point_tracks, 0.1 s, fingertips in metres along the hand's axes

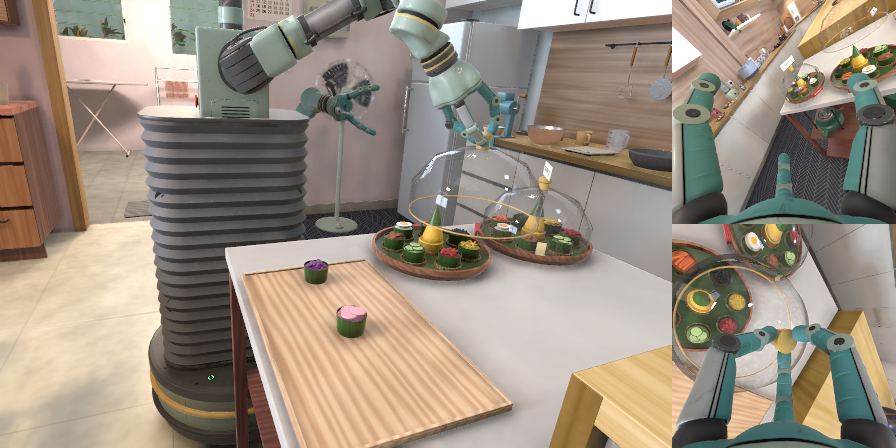R 276 -169 768, 59 71 38, 55 0 -84, 22, tips 0 -18 147, 16 10 146, -18 11 147. L 96 -354 1291, 75 33 -58, -66 33 -67, 142, tips 0 82 147, 71 -41 147, -71 -41 147. Base. Camera 1110, 5 -94 -35
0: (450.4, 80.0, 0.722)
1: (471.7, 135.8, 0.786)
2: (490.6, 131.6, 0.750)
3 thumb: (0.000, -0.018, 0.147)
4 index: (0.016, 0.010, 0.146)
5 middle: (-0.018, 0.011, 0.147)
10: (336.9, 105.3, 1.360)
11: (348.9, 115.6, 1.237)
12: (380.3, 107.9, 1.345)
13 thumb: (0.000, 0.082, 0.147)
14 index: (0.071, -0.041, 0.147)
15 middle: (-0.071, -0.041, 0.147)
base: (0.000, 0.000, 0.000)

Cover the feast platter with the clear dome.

0: (432.0, 83.0, 0.766)
1: (455.1, 134.6, 0.827)
2: (466.7, 132.0, 0.805)
3 thumb: (0.000, -0.003, 0.139)
4 index: (-0.002, -0.001, 0.135)
5 middle: (0.002, 0.000, 0.136)
10: (336.9, 105.4, 1.360)
11: (348.8, 115.6, 1.237)
12: (380.3, 107.8, 1.345)
